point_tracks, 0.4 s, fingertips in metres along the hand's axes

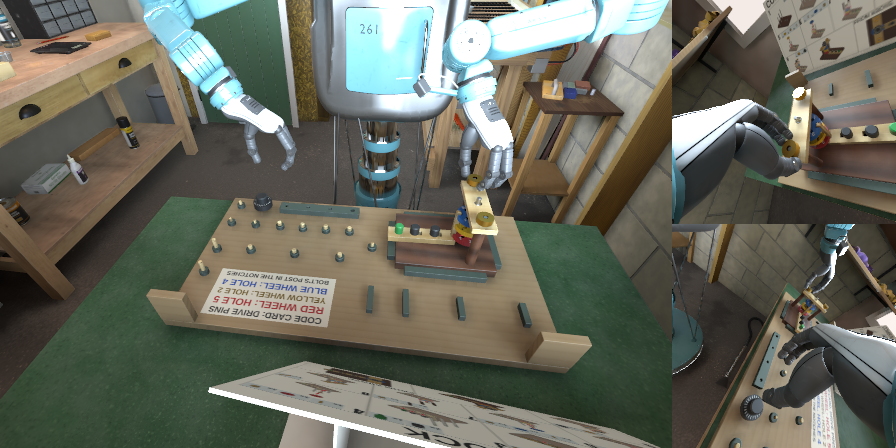R -136 -136 708, 3 75 66, 95 19 -25, 52, tips 15 13 124, 24 80 125, 7 80 125. L 260 -87 624, 2 75 67, -49 -57 66, 30, tips 15 -24 124, 24 -69 125, 7 -69 125. Base. Camera 1306, -3 -75 -66
0: (260.3, 102.5, 0.629)
1: (255.2, 156.3, 0.717)
2: (286.1, 161.0, 0.699)
3 thumb: (0.015, 0.013, 0.124)
4 index: (0.024, 0.080, 0.125)
5 middle: (0.007, 0.080, 0.125)
10: (494.1, 113.7, 0.544)
11: (464.9, 169.6, 0.640)
12: (485.5, 182.6, 0.607)
13 thumb: (0.015, -0.024, 0.124)
14 index: (0.024, -0.069, 0.125)
15 middle: (0.007, -0.069, 0.125)
base: (0.000, 0.000, 0.000)

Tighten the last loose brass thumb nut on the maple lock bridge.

0: (260.1, 102.5, 0.629)
1: (255.0, 156.3, 0.717)
2: (285.9, 161.0, 0.699)
3 thumb: (0.015, 0.012, 0.124)
10: (493.1, 113.3, 0.545)
11: (460.8, 173.0, 0.632)
12: (488.8, 177.9, 0.618)
13 thumb: (0.016, -0.024, 0.123)
14 index: (0.024, -0.068, 0.125)
